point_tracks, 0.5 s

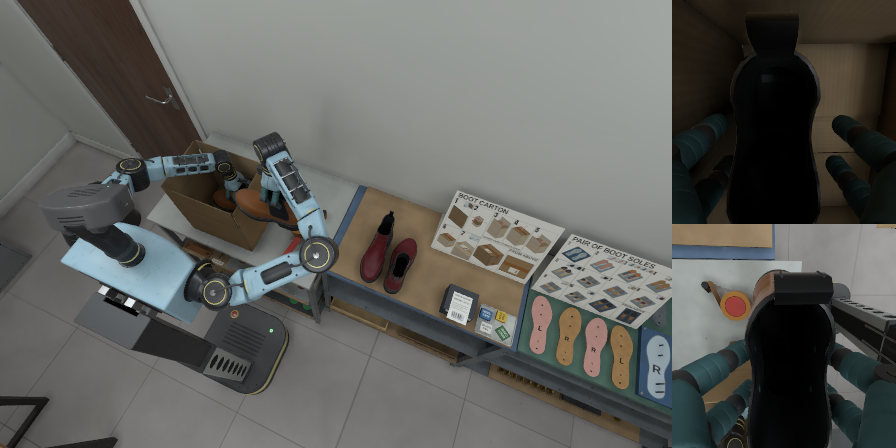R -182 -87 1108, -4 50 86, -39 79 -48, 43, tips 18 -29 130, 19 30 130, -19 29 130, -19 -28 130. L -411 -129 1544, 12 50 85, -39 82 -43, 78, tips 18 44 131, 19 -50 131, -19 -44 131, -19 43 131. Base. Camera 1482, 0 -45 -89
0: (272.9, 171.3, 1.005)
1: (281.7, 187.8, 1.123)
2: (272.4, 202.9, 1.093)
3: (0.018, -0.029, 0.130)
4: (0.019, 0.030, 0.130)
5: (-0.019, 0.029, 0.130)
6: (-0.019, -0.028, 0.130)
10: (231.0, 176.7, 1.441)
11: (235.6, 202.4, 1.523)
12: (246.8, 185.0, 1.565)
13: (0.018, 0.044, 0.131)
14: (0.019, -0.050, 0.131)
15: (-0.019, -0.044, 0.131)
16: (-0.019, 0.043, 0.131)
base: (0.000, 0.000, 0.000)

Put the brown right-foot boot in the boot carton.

0: (273.0, 171.1, 1.003)
1: (280.5, 189.3, 1.118)
2: (273.3, 200.9, 1.095)
3: (0.018, 0.001, 0.120)
4: (0.019, -0.016, 0.103)
5: (-0.019, -0.018, 0.104)
6: (-0.018, 0.018, 0.104)
10: (223.2, 161.4, 1.351)
11: (228.8, 189.2, 1.434)
12: (240.3, 171.8, 1.474)
14: (0.019, -0.046, 0.131)
15: (-0.019, -0.043, 0.131)
16: (-0.019, 0.044, 0.131)
